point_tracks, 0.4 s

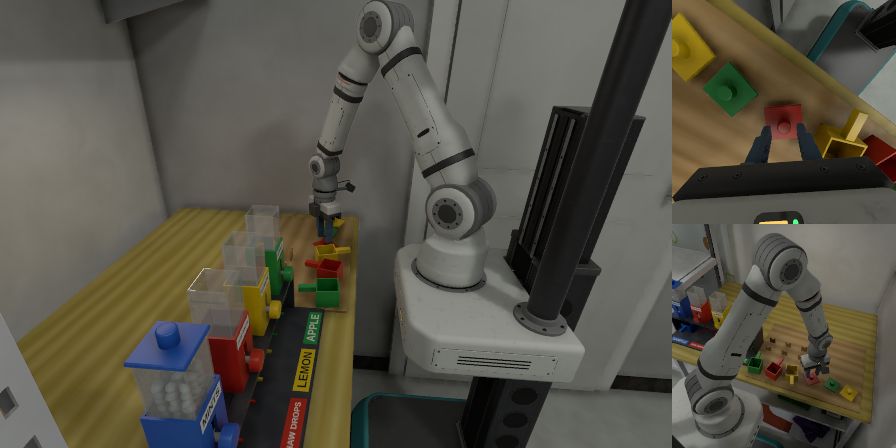R -35 36 1069, -1 90 43, 56 36 -75, 35. Base. Camera 549, 2 -90 -43
0: (323.7, 198.4, 1.018)
1: (318.9, 231.4, 1.090)
2: (328.5, 238.4, 1.048)
base: (0.000, 0.000, 0.000)

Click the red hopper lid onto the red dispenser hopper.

0: (323.7, 204.5, 1.025)
1: (319.6, 237.3, 1.094)
2: (327.7, 243.4, 1.059)
